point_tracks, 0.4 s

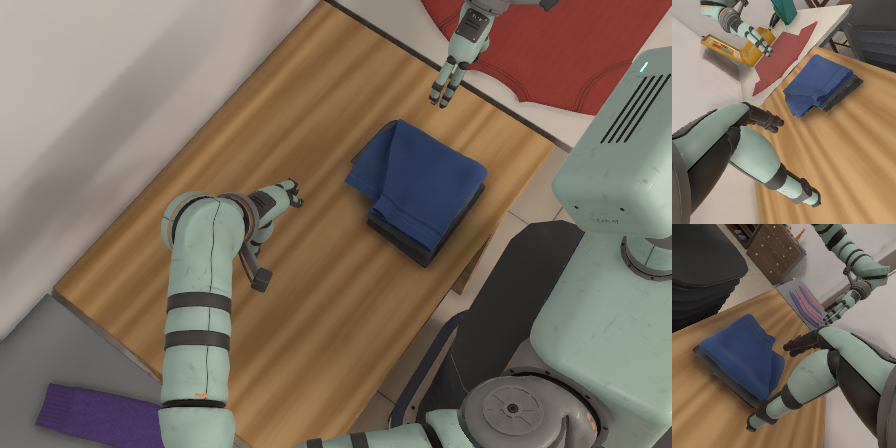R 180 -214 1171, -6 45 89, -57 72 -40, 81, tips 13 -11 103, 18 88 105, 4 90 105. L -83 5 1074, 0 37 93, -57 76 -31, 81, tips 12 10 103, 18 -89 104, 4 -90 105. Base. Camera 1177, 1 -38 -92
0: (474.5, 23.4, 1.064)
1: (473.8, 56.1, 1.191)
2: (439.2, 100.3, 1.151)
3: (0.013, -0.011, 0.103)
4: (0.018, 0.088, 0.105)
5: (0.004, 0.090, 0.105)
10: (266.9, 190.0, 0.962)
11: (251.4, 255.4, 1.058)
12: (295.4, 198.6, 1.089)
13: (0.012, 0.010, 0.103)
14: (0.018, -0.089, 0.104)
15: (0.004, -0.090, 0.105)
base: (0.000, 0.000, 0.000)

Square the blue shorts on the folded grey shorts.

done
